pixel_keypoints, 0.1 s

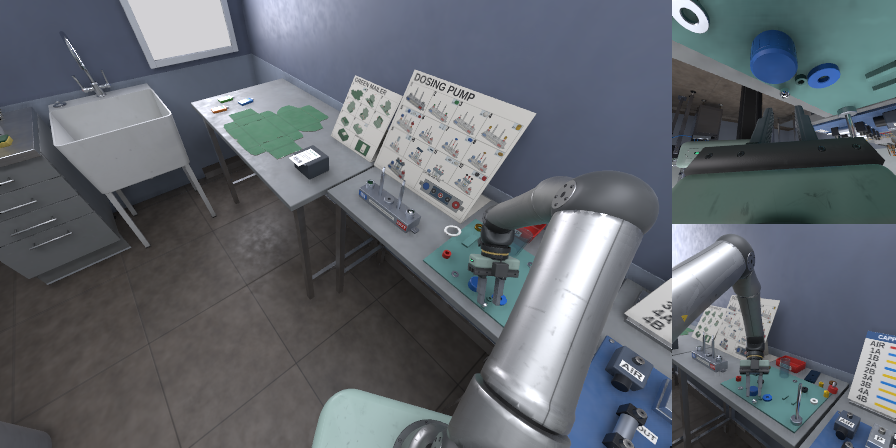R 416 207 739, -5 99 13, 100 6 -5, 30. Base. Camera 729, 0 -67 -74

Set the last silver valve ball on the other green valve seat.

R656547504 B500500500
